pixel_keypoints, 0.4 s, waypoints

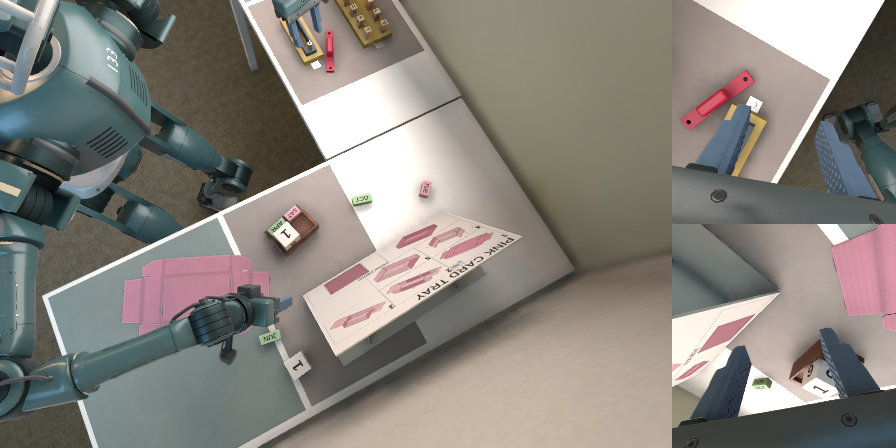R -134 161 884, 35 -2 94, -94 -4 35, 59. L -70 -463 1016, 15 42 89, -73 66 -19, 55. Base. Camera 1038, 1 -26 -97

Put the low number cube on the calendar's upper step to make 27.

R391720508446689490417661494 L459150500 B500500500
